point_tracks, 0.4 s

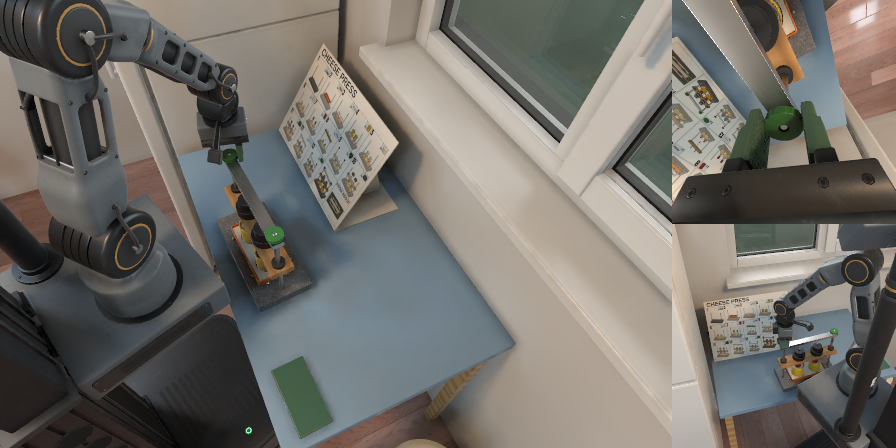R -233 -154 977, -3 58 81, -98 15 -14, 35. Base. Camera 965, 3 -59 -81
0: (218.2, 109.3, 0.879)
1: (240.9, 151.0, 0.981)
2: (215.6, 154.2, 0.973)
base: (0.000, 0.000, 0.000)

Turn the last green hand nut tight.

0: (218.1, 109.2, 0.878)
1: (238.2, 154.0, 0.974)
2: (218.4, 151.1, 0.977)
